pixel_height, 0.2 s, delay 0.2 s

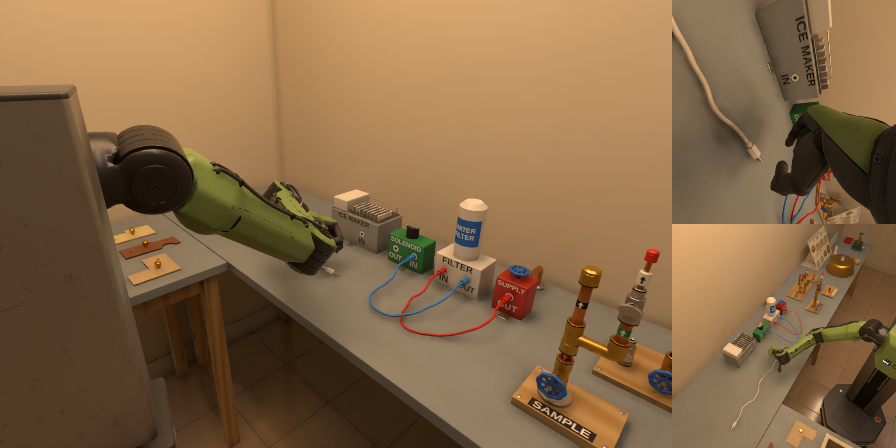R -8 506 944, 40 77 -50, 74 4 67, 14, tips 17 26 107, 17 68 108, 6 43 74, -10 40 66. Base. Camera 567, 0 40 92, 100 0 0

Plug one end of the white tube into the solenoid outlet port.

R334257055494501500501t500500500i500500500m500500500r500500500 B500500500
